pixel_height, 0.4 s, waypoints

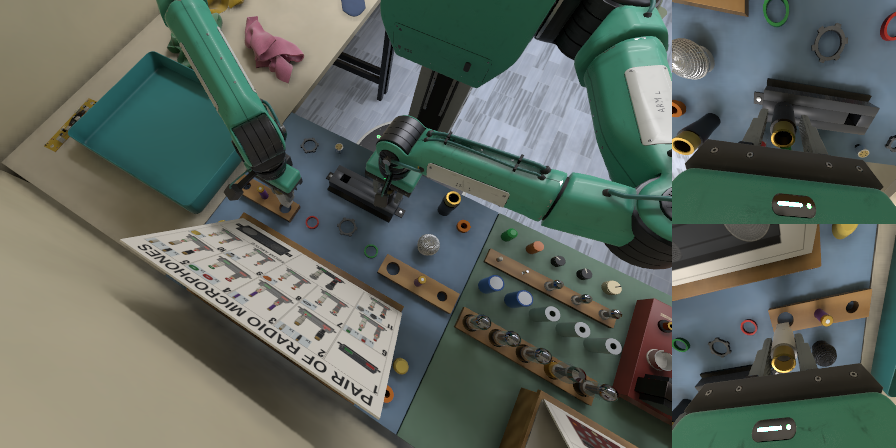R -153 647 309, -1 100 0, -84 -1 54, 32. L 100 674 317, 1 100 -1, -85 1 53, 47. Base. Camera 745, -4 94 33, 100 4 0

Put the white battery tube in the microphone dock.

R302181113500500500468 L387190083 B500500500
